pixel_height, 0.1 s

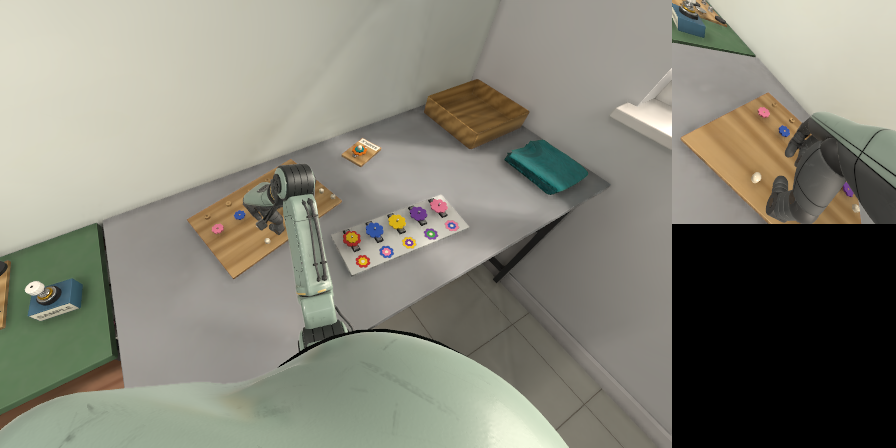R -193 679 492, 0 100 -1, -78 1 63, 20, tips 22 29 129, 23 84 131, 8 53 90, -13 48 79. Base. Head 24 54. Camera 740, 0 81 59, 100 0 0

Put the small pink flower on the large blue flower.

R247223055501497500501t500500500i500500500m500500500r500501500 B500500500
